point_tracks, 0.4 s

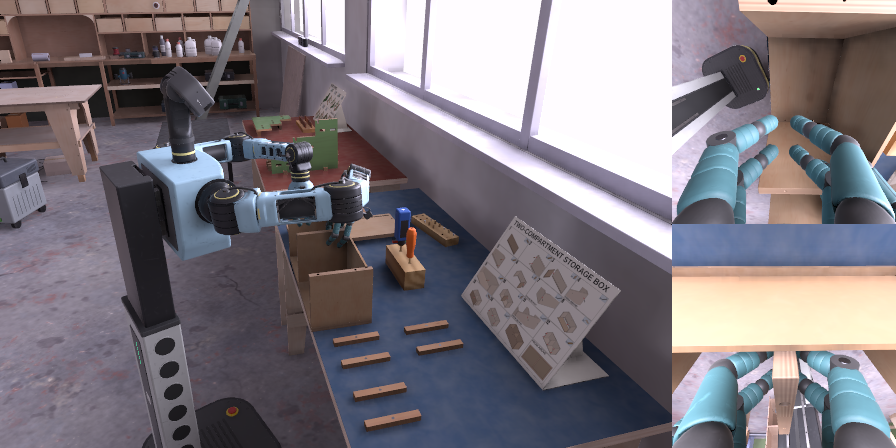R -8 54 1551, -33 89 32, 23 40 -89, 7, tips 19 -12 129, 19 12 130, -19 11 130, -19 -12 130. L -108 -12 1603, 4 95 30, 97 -10 21, 12, tips 19 14 131, 19 -14 131, -19 -14 132, -19 14 131. Base. Camera 1735, -1 -90 -43
0: (345.3, 205.9, 1.513)
1: (331.6, 238.3, 1.563)
2: (333.6, 242.0, 1.539)
3: (0.019, -0.012, 0.129)
4: (0.019, 0.012, 0.130)
5: (-0.019, 0.011, 0.130)
6: (-0.019, -0.012, 0.130)
10: (299.8, 183.4, 1.567)
11: (306.8, 218.8, 1.607)
12: (297.1, 219.8, 1.600)
13: (0.019, 0.014, 0.131)
14: (0.019, -0.014, 0.131)
15: (-0.019, -0.014, 0.132)
16: (-0.019, 0.014, 0.131)
base: (0.000, 0.000, 0.000)

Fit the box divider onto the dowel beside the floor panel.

0: (345.7, 209.1, 1.517)
1: (332.2, 241.7, 1.564)
2: (333.6, 244.4, 1.547)
3: (0.019, 0.026, 0.101)
4: (0.019, -0.037, 0.068)
5: (-0.019, -0.037, 0.067)
6: (-0.019, 0.037, 0.075)
10: (299.7, 183.4, 1.567)
11: (306.7, 218.7, 1.606)
12: (297.0, 219.7, 1.600)
14: (0.019, -0.014, 0.132)
16: (-0.019, 0.015, 0.131)
